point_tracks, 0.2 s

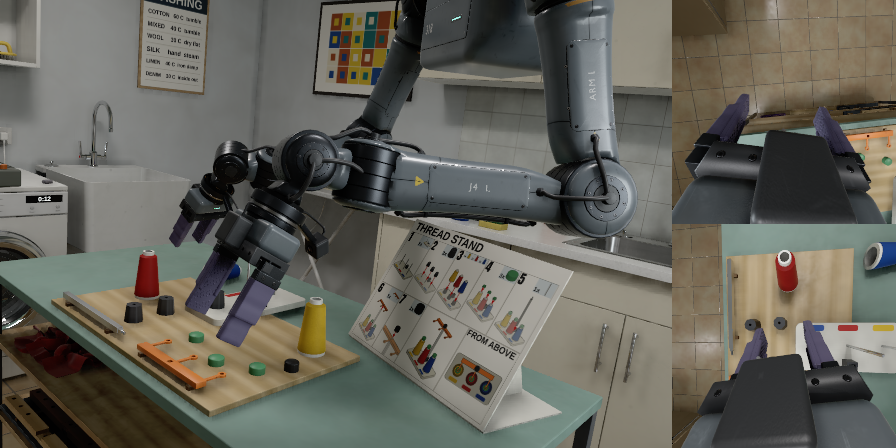R -318 28 1242, -54 72 44, 55 -10 83, 53. L -139 106 667, -49 86 -9, -53 -22 82, 94. Base. Camera 1280, 10 -98 -19
0: (211.5, 194.4, 1.189)
1: (173.4, 238.1, 1.211)
2: (199.5, 234.2, 1.272)
10: (266.9, 224.7, 0.678)
11: (197.6, 298.9, 0.714)
12: (233.6, 333.2, 0.620)
base: (0.000, 0.000, 0.000)

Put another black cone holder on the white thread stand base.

0: (200.3, 216.3, 1.187)
1: (162.0, 259.1, 1.213)
2: (193.5, 254.2, 1.277)
10: (267.1, 224.8, 0.678)
11: (197.8, 299.0, 0.714)
12: (233.9, 333.4, 0.620)
